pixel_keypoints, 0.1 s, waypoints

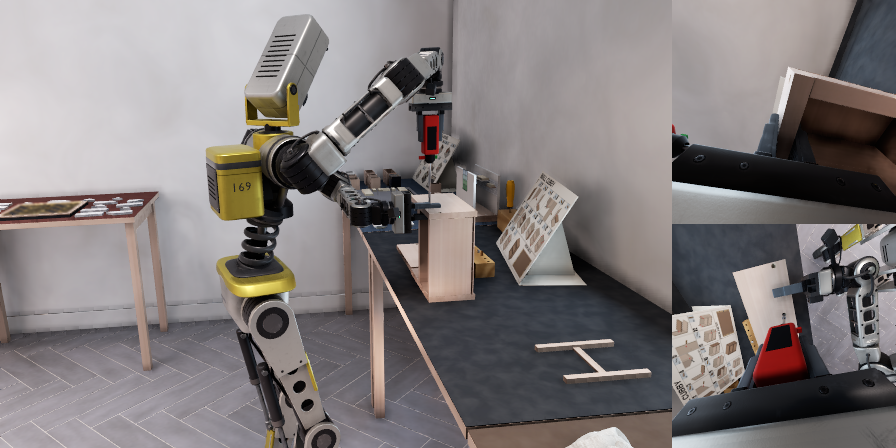R 261 -242 1655, 3 97 25, -99 6 -9, 42. L 276 -38 1645, 100 -6 7, 4 97 25, 16. Base. Camera 1432, -3 -97 -25

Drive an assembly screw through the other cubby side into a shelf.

R593308501601373501583375502 L556485501598488500598478502 B500500500
